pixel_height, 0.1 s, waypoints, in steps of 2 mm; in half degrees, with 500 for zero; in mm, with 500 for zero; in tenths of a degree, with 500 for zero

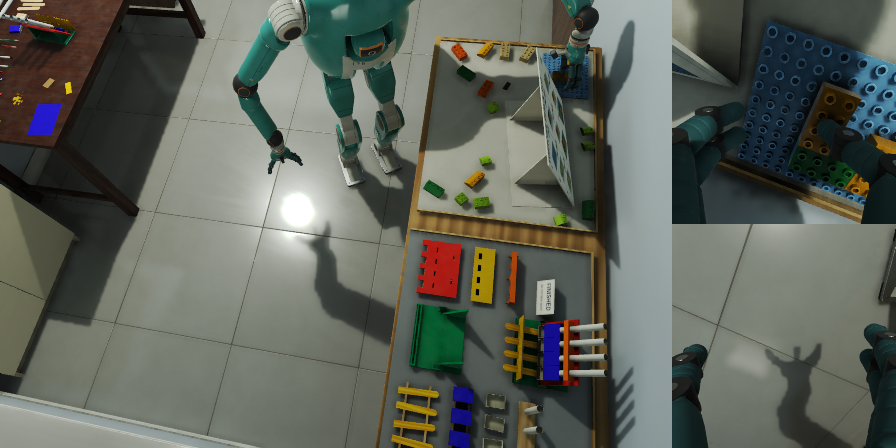R -436 1966 1176, 0 100 0, 95 0 32, 126, tips 0 -75 146, 12 74 147, -12 74 147. L 660 1472 1176, 2 98 -17, -7 17 98, 59, tips 0 36 143, 12 -40 147, -12 -40 146. Base. Camera 2304, -9 91 41, 99 10 0

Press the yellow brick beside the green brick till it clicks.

R284166170500499500500i500500500m500500500 L564080409497501501512t500512503i500500500m500501501 B500500500
